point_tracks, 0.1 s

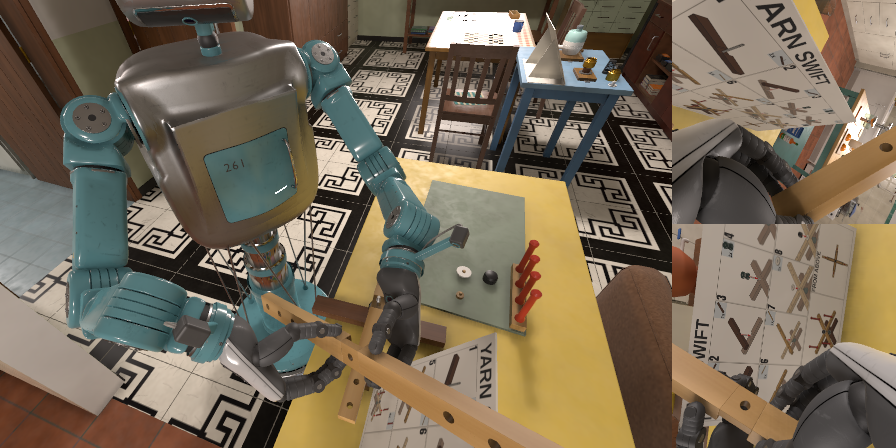R -2 156 410, 92 -20 34, 14 97 20, 24, tips 15 26 124, 22 65 125, 4 65 125. L 50 158 371, -51 27 -82, -15 -96 -22, 26, tips 16 -26 124, 22 -66 125, 4 -66 125. Base. Camera 678, -4 -72 -69
0: (236.8, 380.3, 0.370)
1: (330.6, 330.0, 0.406)
2: (335.5, 360.9, 0.415)
3: (0.015, 0.026, 0.124)
4: (0.022, 0.065, 0.125)
5: (0.004, 0.065, 0.125)
10: (410.8, 309.1, 0.469)
11: (375.6, 342.5, 0.366)
12: (380.4, 376.9, 0.376)
13: (0.016, -0.026, 0.124)
14: (0.022, -0.066, 0.125)
15: (0.004, -0.066, 0.125)
base: (0.000, 0.000, 0.000)

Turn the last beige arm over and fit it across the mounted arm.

0: (236.7, 380.1, 0.370)
1: (331.3, 335.1, 0.408)
2: (334.6, 355.7, 0.413)
3: (0.018, 0.054, 0.114)
4: (0.021, 0.045, 0.118)
5: (0.004, 0.054, 0.121)
10: (410.8, 308.3, 0.470)
11: (375.6, 340.6, 0.367)
12: (380.5, 376.4, 0.377)
13: (0.016, -0.025, 0.124)
14: (0.022, -0.068, 0.125)
15: (0.004, -0.068, 0.125)
